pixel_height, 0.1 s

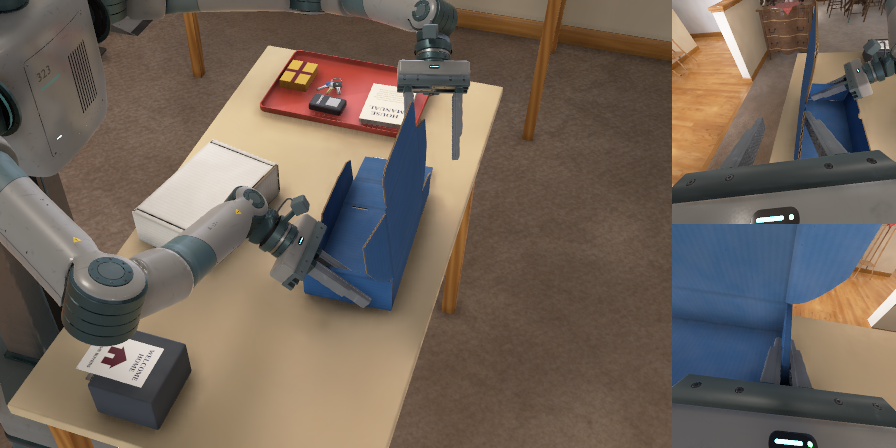R 40 1080 924, 79 56 -24, -29 0 -96, 9. L 166 922 1126, -3 57 -82, -100 0 4, 71. Base. Camera 1106, -1 70 71, 100 1 0

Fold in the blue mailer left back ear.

R363295023500500498491 L452155184500496500499 B500500500
